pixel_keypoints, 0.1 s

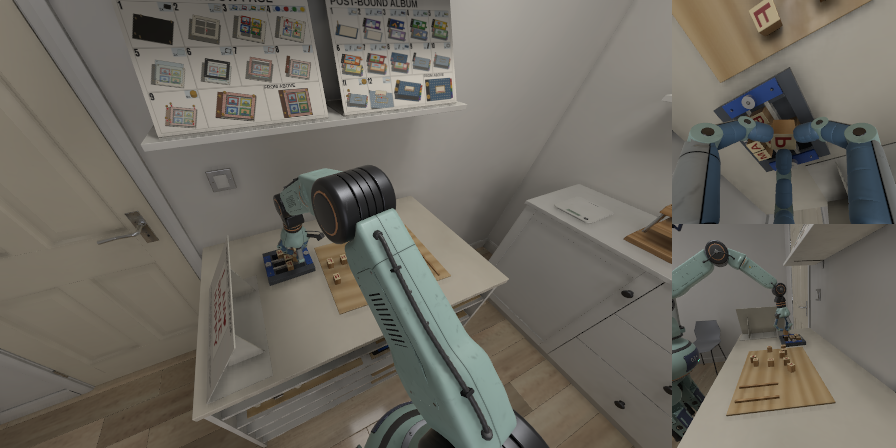R -145 113 833, -4 69 72, -58 57 -58, 25, tips 0 -21 132, 17 10 132, -17 10 133. Base. Camera 722, 0 -76 -65

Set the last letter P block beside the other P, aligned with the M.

R445518491451544489448554496t500506497i492495494m509495495 B500500500
